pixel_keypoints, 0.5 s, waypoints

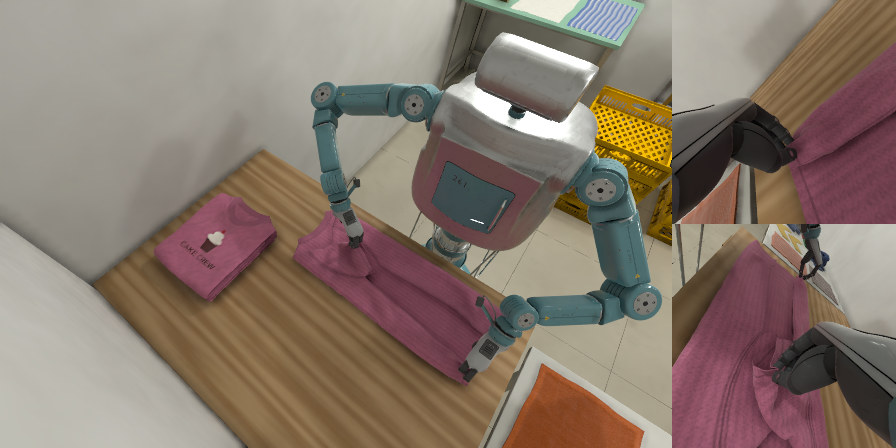R 55 54 1163, -1 56 83, 47 73 -49, 0, tips 15 43 123, 20 57 125, 4 53 123. L 359 395 964, -8 65 76, 64 -55 54, 1, tips 16 -41 123, 21 -57 125, 4 -58 125. Base. Camera 1864, 0 -56 -83

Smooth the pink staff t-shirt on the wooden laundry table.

R518494510514519511518529507t502509497i500491497m500500500 L646686504630708501628714505t501491497i499506498m500503499 B500500500
